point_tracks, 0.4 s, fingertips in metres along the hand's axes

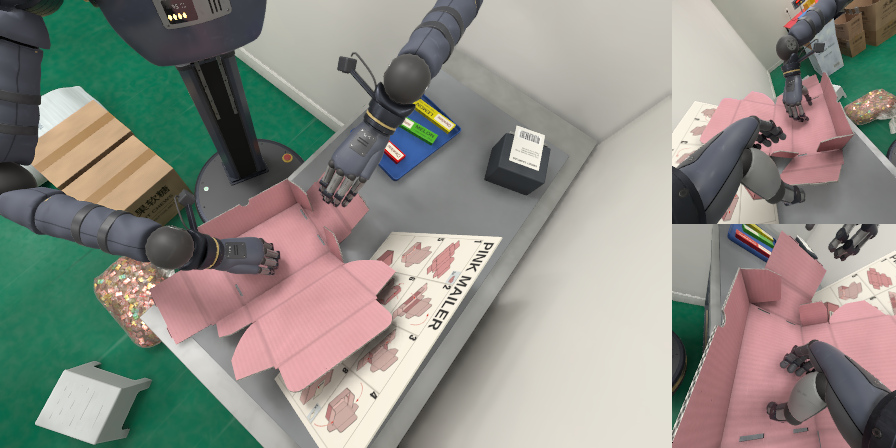R -188 78 749, -6 35 93, 98 -15 12, 55, tips 15 12 124, 21 82 125, 4 82 125, -12 83 121, -27 85 109. L 8 -91 662, -16 38 91, 59 -70 39, 79, tips 15 1 124, 21 -91 125, 4 -95 125, -12 -95 122, -27 -91 108. Camera 1617, 7 -34 -94
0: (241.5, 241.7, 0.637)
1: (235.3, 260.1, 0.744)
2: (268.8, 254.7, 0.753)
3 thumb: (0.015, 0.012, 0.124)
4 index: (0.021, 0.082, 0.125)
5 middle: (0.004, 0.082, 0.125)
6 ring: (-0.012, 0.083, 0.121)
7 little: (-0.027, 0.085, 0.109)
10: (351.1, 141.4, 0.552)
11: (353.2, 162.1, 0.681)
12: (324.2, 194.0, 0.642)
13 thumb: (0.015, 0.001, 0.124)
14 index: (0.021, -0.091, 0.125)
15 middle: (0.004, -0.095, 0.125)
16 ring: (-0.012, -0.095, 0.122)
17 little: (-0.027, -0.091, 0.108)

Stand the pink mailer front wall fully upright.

0: (239.9, 244.3, 0.650)
1: (230.9, 261.9, 0.758)
2: (269.8, 255.8, 0.768)
3 thumb: (0.018, 0.000, 0.124)
4 index: (0.022, 0.083, 0.126)
5 middle: (0.004, 0.083, 0.126)
10: (306.6, 143.3, 0.549)
11: (310.6, 151.4, 0.676)
12: (299.1, 191.2, 0.653)
13 thumb: (0.015, -0.009, 0.125)
14 index: (0.021, -0.086, 0.126)
15 middle: (0.004, -0.094, 0.125)
16 ring: (-0.012, -0.090, 0.122)
17 little: (-0.028, -0.091, 0.108)
